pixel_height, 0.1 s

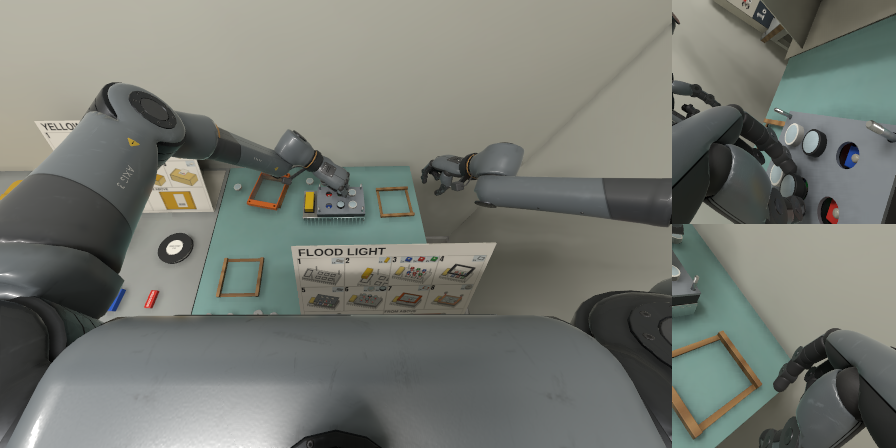R 302 561 438, 1 100 1, -41 0 91, 22, tips 17 20 123, 26 73 125, 6 44 75, -13 40 66. L 13 615 456, 25 94 25, -87 10 49, 10, tips 17 -28 123, 25 -64 124, 6 -45 64, -14 -43 56. Base. Head 0 62. Camera 688, 0 88 47, 100 0 0

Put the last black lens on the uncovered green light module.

R432184127500500500499t500500500i500501500m500500499r500501499 L339190069500500500490t503488497i499511496m500500501r500499500 B500500500 E500500
